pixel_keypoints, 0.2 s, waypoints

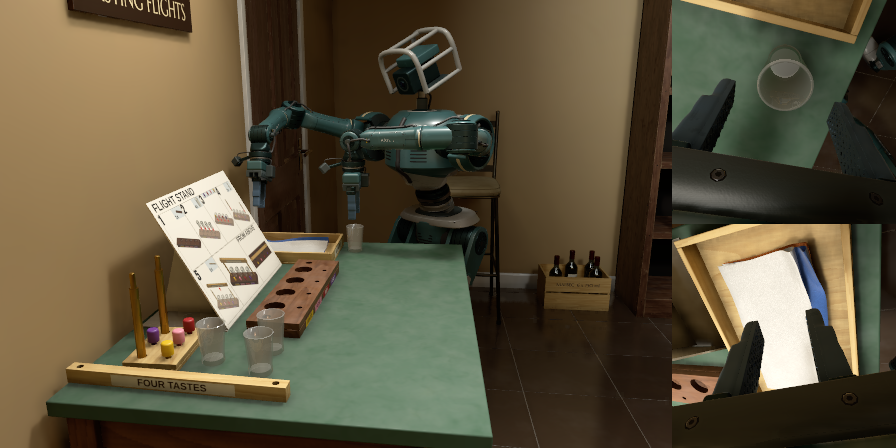R -233 -63 1701, -2 100 -6, 19 6 98, 35. L 53 -35 1639, 3 97 25, 17 -25 95, 75. Base. Camera 488, -3 -97 -25

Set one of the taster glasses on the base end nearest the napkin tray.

R424409501420466500425469500 L516436505519492503516502508 B500500500
